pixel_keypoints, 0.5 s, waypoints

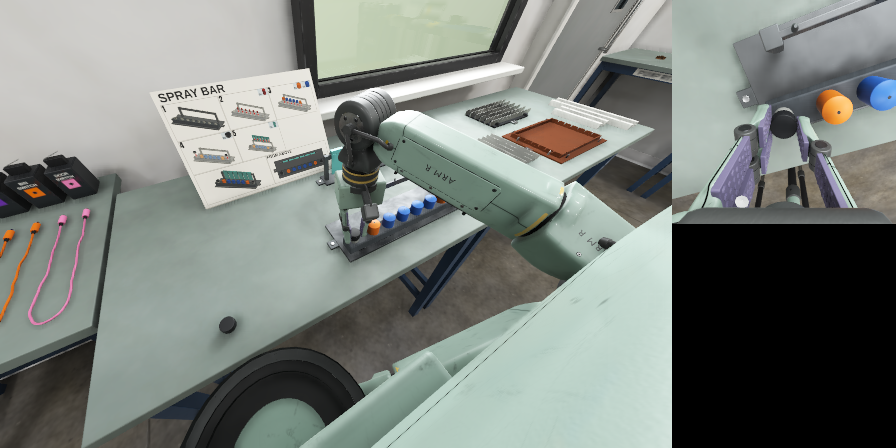R 43 13 506, 0 67 74, 98 -13 12, 26. Base. Camera 453, 0 -67 -74

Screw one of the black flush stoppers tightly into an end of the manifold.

R522445503512501523524514481 B500500500
